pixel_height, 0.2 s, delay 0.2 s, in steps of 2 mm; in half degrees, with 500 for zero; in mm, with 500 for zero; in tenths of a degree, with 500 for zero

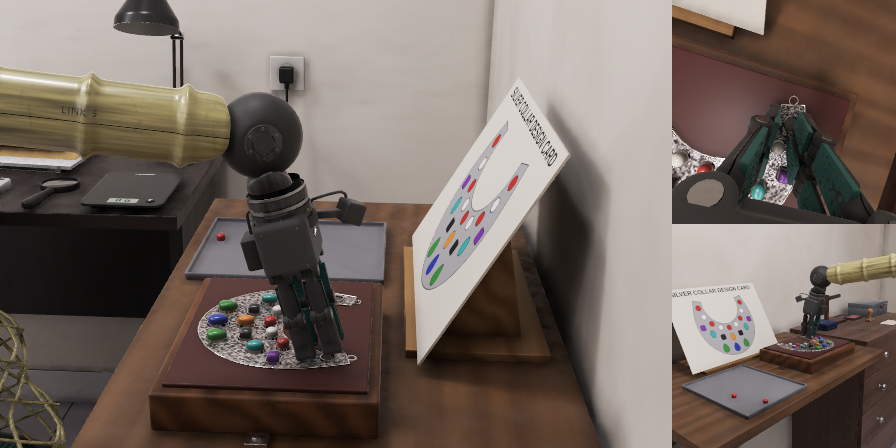R -18 460 887, 25 97 -2, -6 0 -100, 18. Base. Camera 1380, 0 35 94, 100 -1 0

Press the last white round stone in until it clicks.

R317329463
